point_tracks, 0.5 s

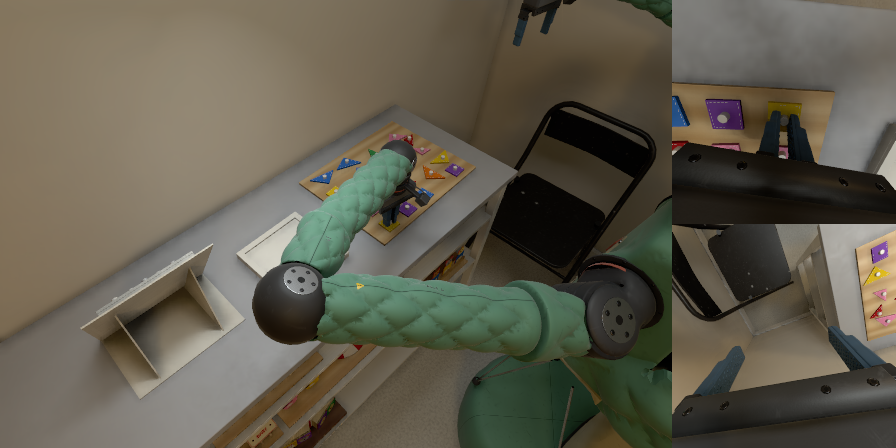R 553 -535 1276, 1 66 75, -81 44 -38, 110. L 142 -11 1191, 1 66 75, -82 44 -38, 11. Camera 912, -1 -66 -75
0: (544.9, -10.7, 1.186)
1: (545.1, 27.5, 1.301)
2: (515.3, 40.4, 1.252)
10: (392.8, 185.9, 1.101)
11: (384.2, 221.3, 1.185)
12: (393.3, 216.2, 1.197)

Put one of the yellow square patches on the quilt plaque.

0: (544.9, -10.7, 1.187)
1: (545.0, 27.6, 1.301)
2: (515.2, 40.5, 1.252)
10: (393.1, 183.1, 1.094)
11: (384.9, 218.6, 1.179)
12: (393.1, 214.0, 1.189)
